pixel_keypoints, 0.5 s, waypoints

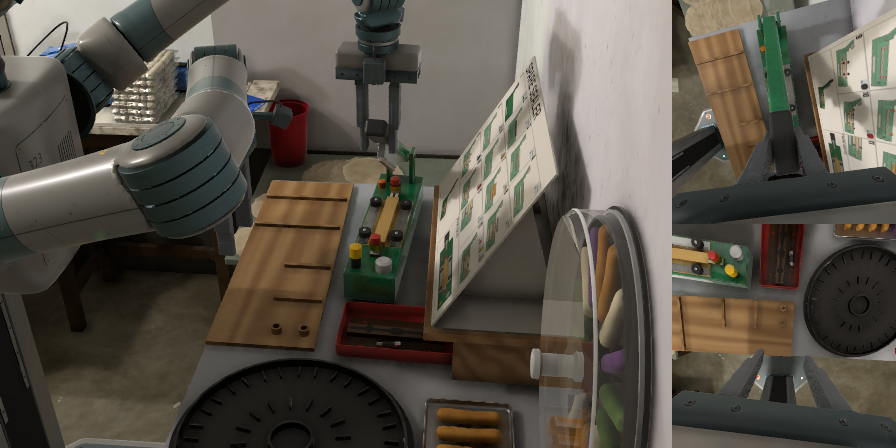R -152 13 1239, 3 85 53, -23 52 -82, 70. L 71 -134 1352, 3 84 54, 97 9 -21, 36. Base. Camera 870, -3 -85 -53

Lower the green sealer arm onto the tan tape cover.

R392407500409489500390536500 L538401534553496533524492532 B500500500
